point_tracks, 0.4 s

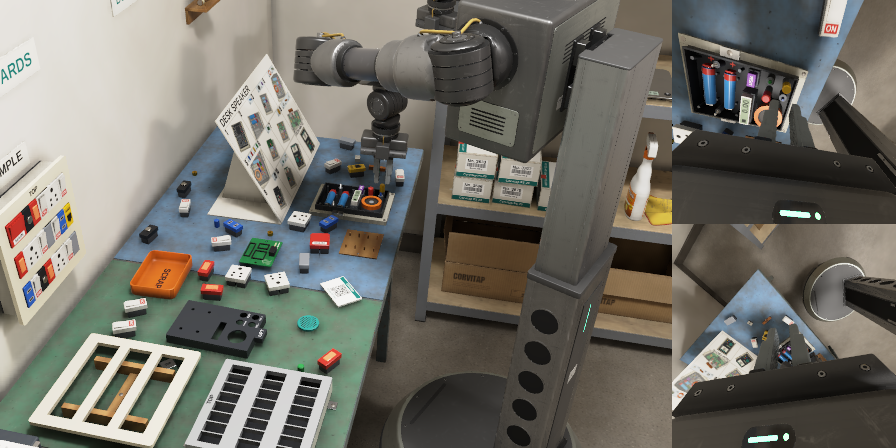R 253 -420 1900, -2 83 56, 75 38 -54, 17. L 116 -115 1882, -2 82 57, 98 12 -14, 17. Base. Camera 1045, 2 -83 -56
0: (439.6, 9.8, 1.832)
1: (429.1, 54.8, 1.909)
2: (441.1, 58.6, 1.890)
10: (384.1, 134.2, 1.814)
11: (388.7, 177.7, 1.880)
12: (374.2, 176.1, 1.885)
base: (0.000, 0.000, 0.000)

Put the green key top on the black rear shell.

0: (439.5, 9.9, 1.831)
1: (429.0, 54.8, 1.909)
2: (441.0, 58.7, 1.889)
10: (377.7, 153.3, 1.733)
11: (385.6, 197.7, 1.800)
12: (365.3, 196.7, 1.803)
